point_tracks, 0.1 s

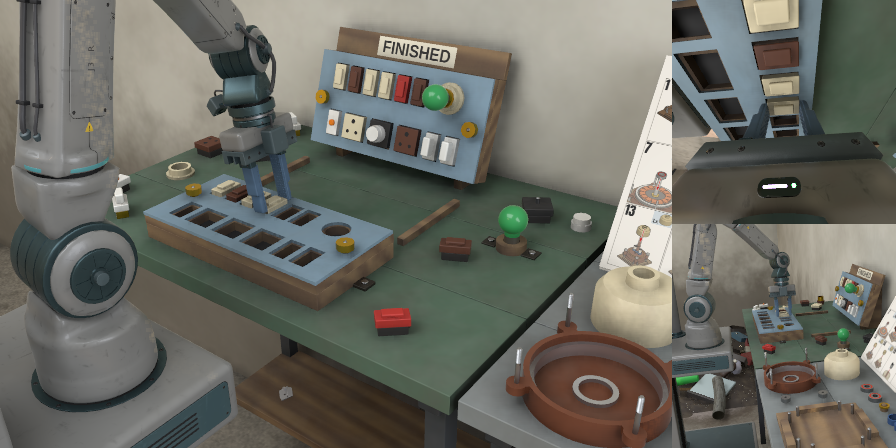R -98 -39 1165, 18 92 36, 63 -38 67, 43. Camera 565, -4 -88 -47
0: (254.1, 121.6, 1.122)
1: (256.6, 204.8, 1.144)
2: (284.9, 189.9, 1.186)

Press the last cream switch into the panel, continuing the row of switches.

0: (254.0, 121.7, 1.122)
1: (252.8, 206.8, 1.139)
2: (288.4, 188.1, 1.191)
